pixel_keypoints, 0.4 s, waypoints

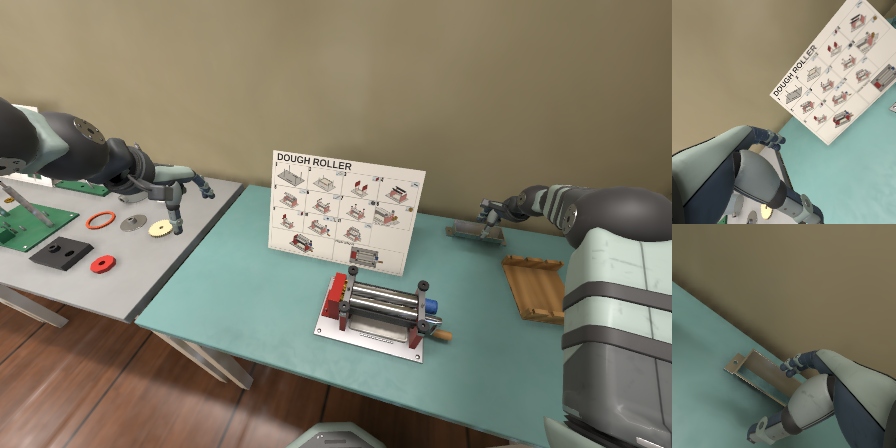R 438 9 738, -20 70 69, 39 -59 71, 73, tips 13 -4 105, 20 82 106, 6 82 106, -8 34 55. L -262 -26 454, 0 70 72, -16 71 -69, 81, tips 12 9 104, 20 -88 105, 5 -88 106, -8 -34 55. Base. Camera 1480, 0 -70 -72

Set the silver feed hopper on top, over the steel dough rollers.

R662453556647514553643482553t500500500i500500500m500500500r500500500 L326390500341507500372453500t500500501i500500500m500500500r500500500 B500500500
